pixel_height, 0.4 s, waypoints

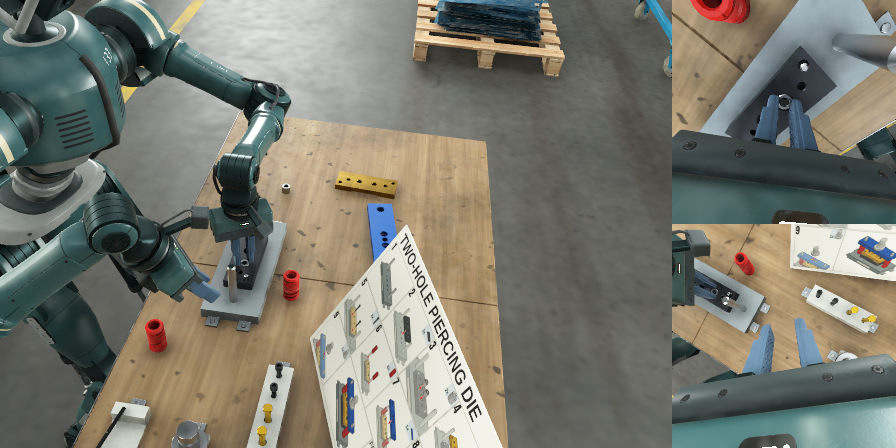R -159 711 658, 45 84 29, 54 0 -84, 26. L -134 871 889, 1 100 0, -93 1 -37, 14. Base. Camera 925, 4 66 75, 100 -6 0

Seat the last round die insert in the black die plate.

R205286214 L249211125490500495520 B500500500
